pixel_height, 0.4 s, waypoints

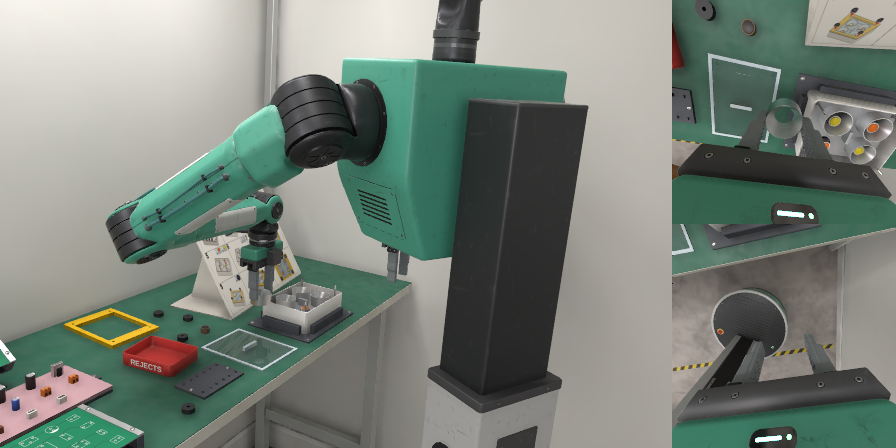R 174 455 1362, 0 100 0, 49 0 87, 56. L -150 526 1378, 0 100 0, 49 0 87, 48. Base. Camera 635, 1 24 97, 100 -6 0

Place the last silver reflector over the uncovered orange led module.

R397272180 L306279126500500500490 B500500500
